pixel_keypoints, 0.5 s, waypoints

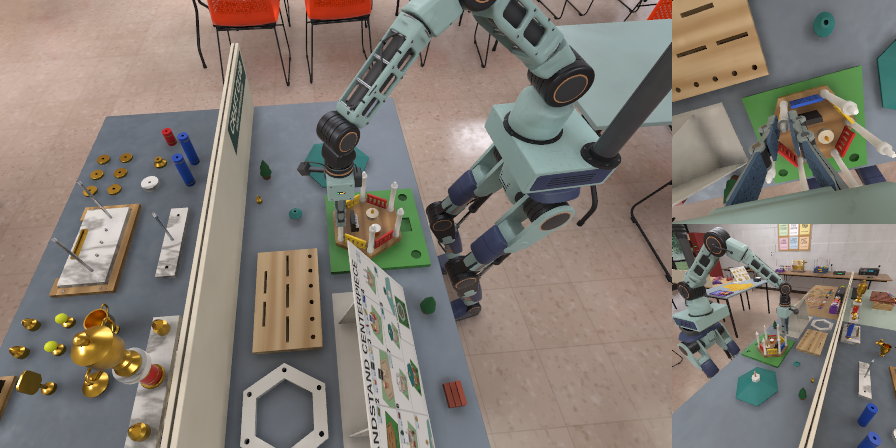R 12 -20 937, 3 57 82, -8 -81 57, 17. Base. Camera 1659, -2 -58 -82

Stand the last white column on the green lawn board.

R503442501504499497503477504 B500500500
